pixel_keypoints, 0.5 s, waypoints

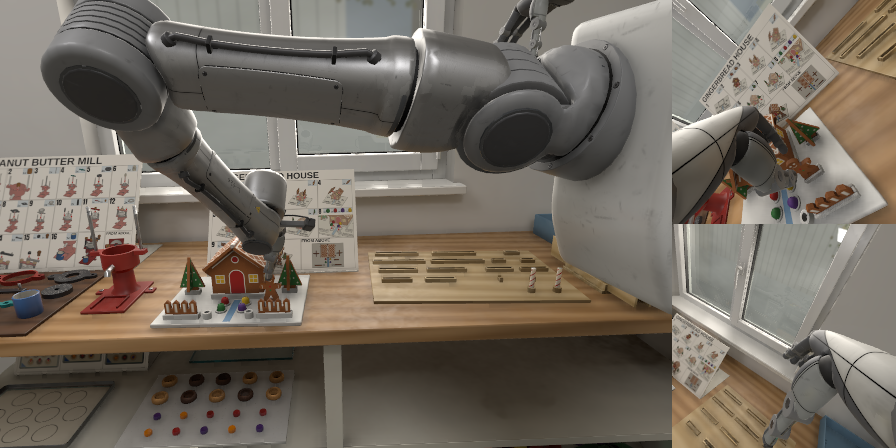R 383 -372 852, -28 88 38, -20 -44 87, 104, tips 9 -10 133, 25 112 135, 7 113 135, -11 113 131. L -144 99 871, -16 92 37, 2 38 -93, 15, tips 15 -29 134, 17 -74 135, 7 -46 76, -11 -43 69. Base. Camera 1281, -2 -96 -27

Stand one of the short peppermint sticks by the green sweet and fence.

R702152500 L441478492433560489436548496t500500500i500500500m500499504r500500502 B500500500
